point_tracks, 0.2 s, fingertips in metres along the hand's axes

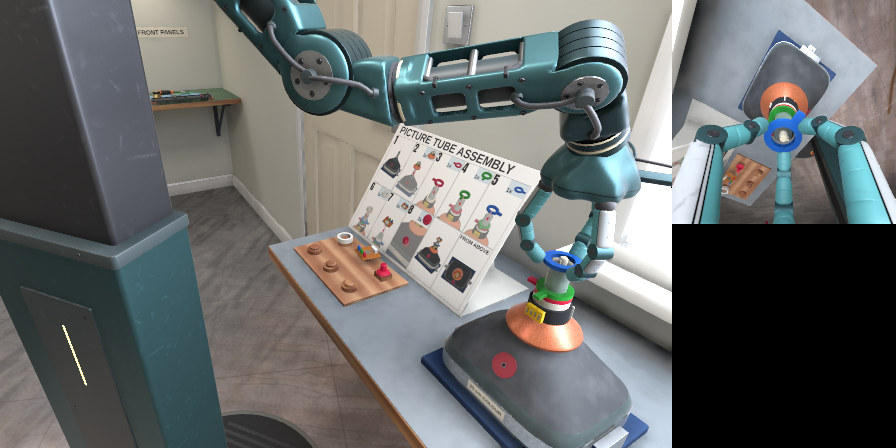R 290 43 520, 0 89 46, -85 24 -46, 39, tips 0 -29 152, 23 13 152, -24 14 152. Base. Camera 523, 0 -89 -45
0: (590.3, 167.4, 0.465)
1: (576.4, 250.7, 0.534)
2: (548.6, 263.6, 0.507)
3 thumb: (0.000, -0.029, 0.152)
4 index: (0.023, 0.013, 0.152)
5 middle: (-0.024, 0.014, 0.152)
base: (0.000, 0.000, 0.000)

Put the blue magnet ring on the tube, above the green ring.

0: (587.7, 174.7, 0.470)
1: (571.1, 258.2, 0.535)
2: (551.0, 268.3, 0.513)
3 thumb: (0.000, -0.017, 0.148)
4 index: (0.007, 0.002, 0.145)
5 middle: (-0.008, 0.004, 0.145)
